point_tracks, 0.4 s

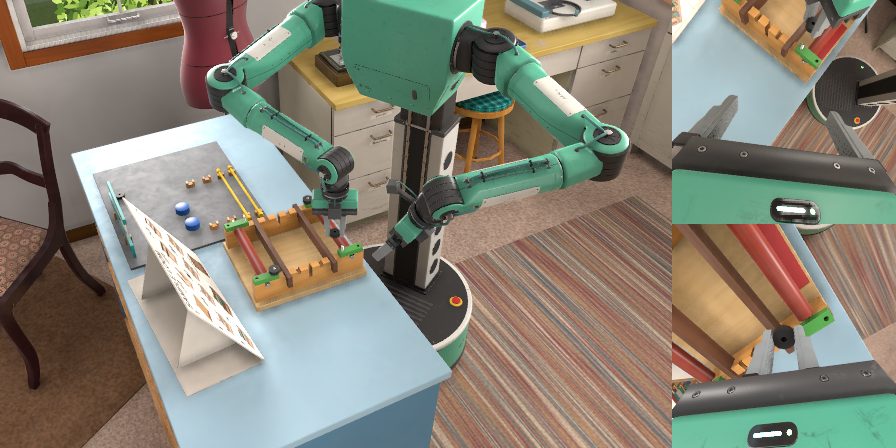R -3 19 1714, 0 75 66, 100 1 -1, 25. L 129 38 1545, -43 44 79, 57 -54 62, 110. Base. Camera 1267, 0 -76 -65
0: (333.9, 193.6, 1.635)
1: (325.0, 230.3, 1.715)
2: (342.6, 230.5, 1.714)
10: (419.0, 215.9, 1.451)
11: (405.5, 224.1, 1.585)
12: (376.1, 255.4, 1.505)
base: (0.000, 0.000, 0.000)

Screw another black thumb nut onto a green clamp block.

0: (342.3, 201.7, 1.621)
1: (338.1, 238.9, 1.699)
2: (346.0, 238.5, 1.700)
10: (418.8, 215.7, 1.451)
11: (405.4, 224.0, 1.585)
12: (376.0, 255.3, 1.505)
